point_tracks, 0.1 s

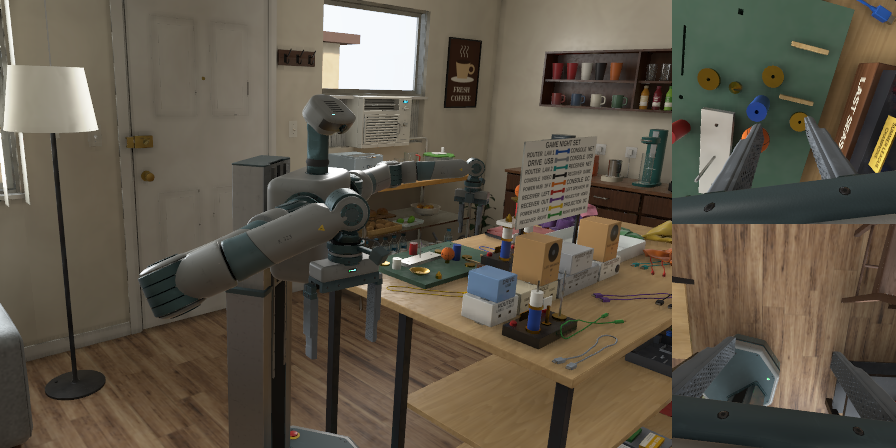R 12 226 1070, -3 97 24, -82 11 -56, 128. L 535 28 2265, -4 97 23, 88 14 -45, 56. Base. Camera 712, 3 -97 -24
0: (343.3, 281.9, 1.041)
1: (371.7, 332.7, 1.111)
2: (308.4, 350.7, 1.028)
10: (470.4, 200.8, 2.237)
11: (476.9, 231.3, 2.248)
12: (458.3, 228.6, 2.282)
base: (0.000, 0.000, 0.000)

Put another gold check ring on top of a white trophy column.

0: (343.4, 281.9, 1.041)
1: (371.7, 332.8, 1.111)
2: (308.4, 350.7, 1.028)
10: (470.1, 209.5, 2.301)
11: (476.8, 238.8, 2.317)
12: (458.3, 236.5, 2.344)
